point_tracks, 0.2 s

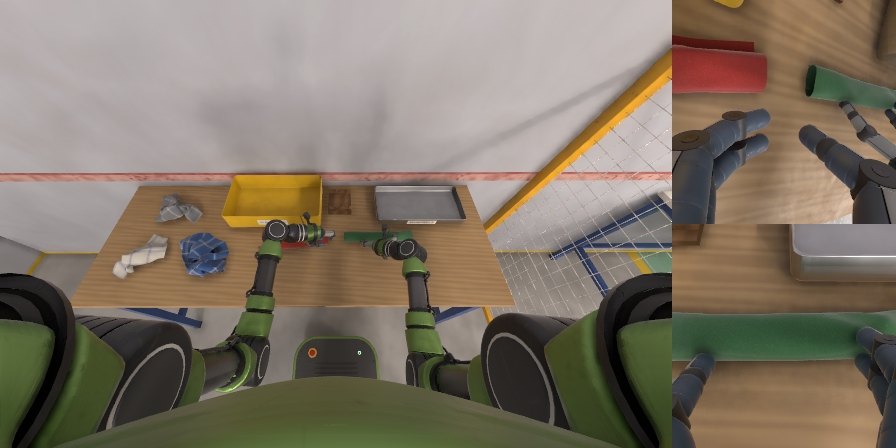R 182 69 958, 1 -14 99, 99 -10 -2, 118, tips 0 -68 145, 12 67 147, -12 67 147. L -40 62 886, 41 24 88, 89 -31 -33, 24, tips 0 21 145, 12 -20 147, -12 -20 146. Base. Head 0 58. Camera 881, 0 -53 -85
0: (383.3, 245.9, 0.839)
1: (361.4, 240.6, 0.959)
2: (393.7, 237.5, 0.956)
3: (0.000, -0.068, 0.145)
4: (0.012, 0.067, 0.147)
5: (-0.012, 0.067, 0.147)
10: (309.4, 232.6, 0.780)
11: (329.9, 237.1, 0.878)
12: (320.2, 240.3, 0.893)
13: (0.000, 0.021, 0.145)
14: (0.012, -0.020, 0.147)
15: (-0.012, -0.020, 0.146)
base: (0.000, 0.000, 0.000)
head: (-0.001, 1.014)

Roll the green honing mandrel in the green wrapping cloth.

0: (383.1, 243.6, 0.841)
1: (361.4, 238.7, 0.961)
2: (393.4, 235.5, 0.958)
4: (0.012, 0.067, 0.146)
10: (309.4, 232.6, 0.780)
11: (329.9, 237.1, 0.878)
12: (320.1, 240.4, 0.893)
13: (0.000, 0.022, 0.145)
14: (0.012, -0.019, 0.146)
